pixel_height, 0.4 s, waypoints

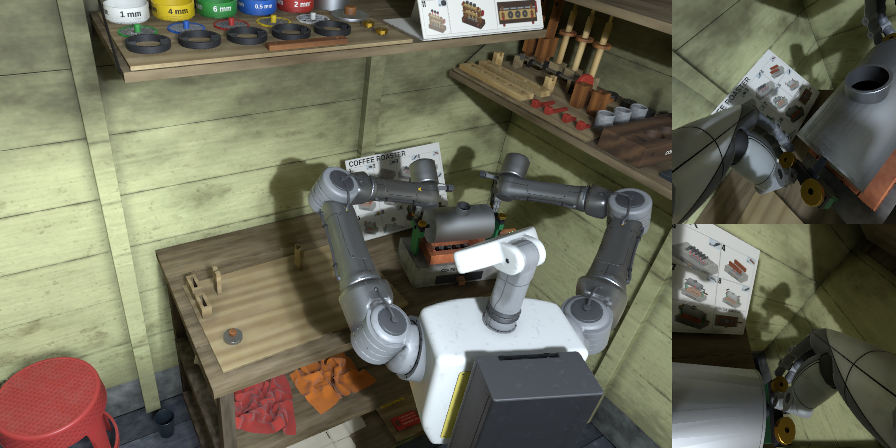R 605 971 1536, 1 100 -1, 27 1 96, 22, tips 15 30 134, 26 68 135, 6 68 135, -11 46 60. L 329 971 1467, 0 100 0, -8 0 -100, 22, tips 15 -30 134, 27 -69 136, 7 -68 136, -11 -47 60. Base. Camera 1202, 4 58 82, 100 -7 0

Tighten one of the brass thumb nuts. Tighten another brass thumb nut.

R495204231500406501508t500497500i500504500m500504500r500499501 L416211230501406501507t500503500i499496500m500497499r500500500 B500500500
